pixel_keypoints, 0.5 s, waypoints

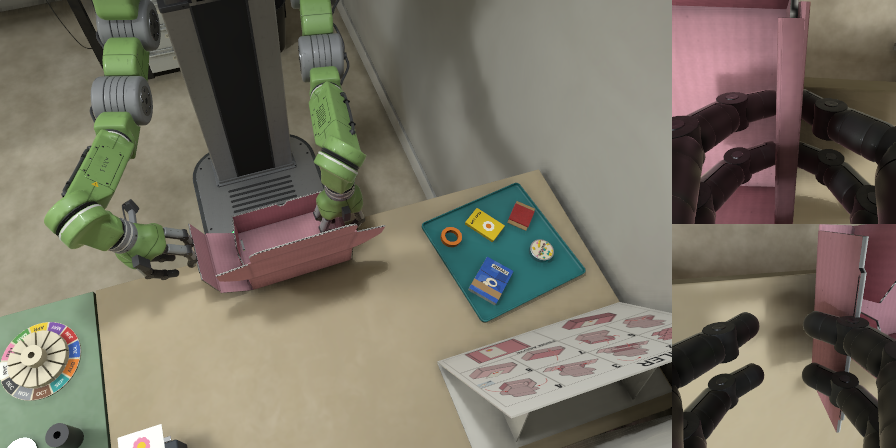R -315 72 1048, 39 32 86, 86 -47 -22, 26, tips 19 -22 146, 18 20 146, -18 19 146, -18 -22 147. L 7 4 1159, 0 48 88, 94 -29 16, 3, tips 19 10 144, 18 -9 143, -18 -9 143, -18 10 144. Base. Camera 1826, 1 -48 -88

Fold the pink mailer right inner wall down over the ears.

R336500488366536490386519489i500505501m500505502r500500499 L501460502505500502497503503t500482490i500523488m500525487r500473484 B500500500
